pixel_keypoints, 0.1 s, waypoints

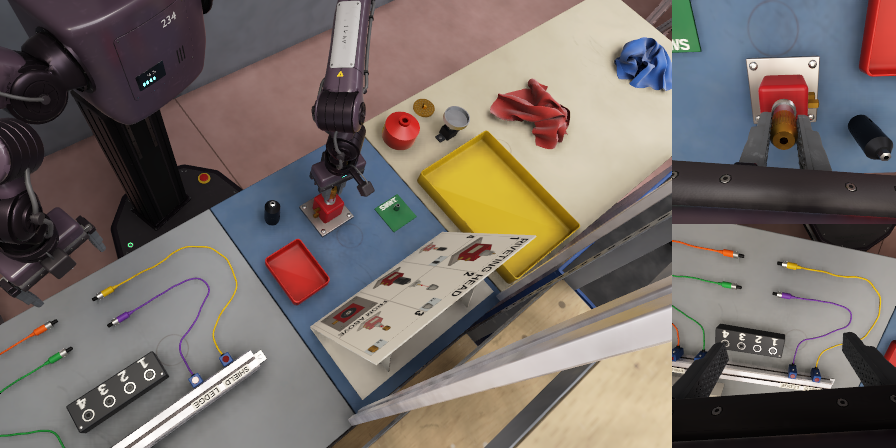R -427 75 752, -13 42 90, 60 -69 41, 110. L -9 -75 1093, -14 42 90, -85 41 -32, 23. Base. Camera 1061, 13 -43 -90

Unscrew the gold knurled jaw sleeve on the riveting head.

R200524500197614500265525500 L501408501493455503496444499 B500500500
